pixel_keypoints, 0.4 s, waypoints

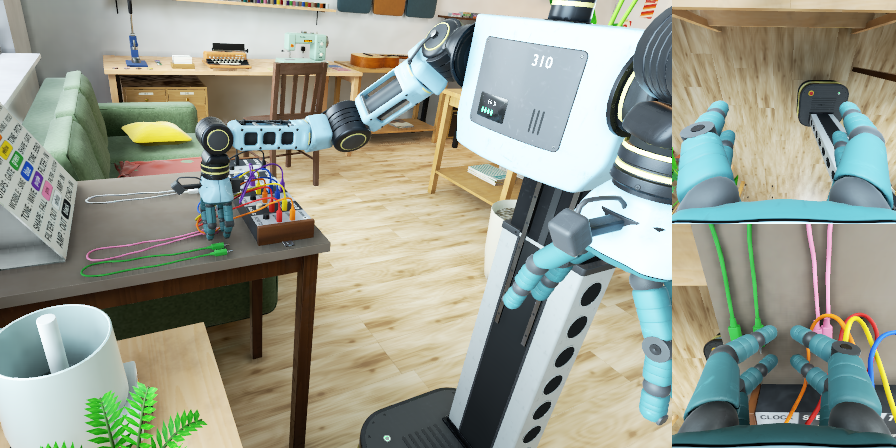R -272 14 1008, -9 89 44, -44 -44 79, 13, tips 19 -15 131, 19 15 131, -19 15 131, -19 -15 131. L 211 94 367, -8 89 46, -43 -44 79, 112, tips 19 66 131, 19 -66 131, -19 -66 131, -19 66 131. Base. Camera 525, 8 -89 -46

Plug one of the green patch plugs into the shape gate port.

R374425530377502526373491531t500500500i500500500m500500500r500500499 L808472500690600500832755500 B500500500
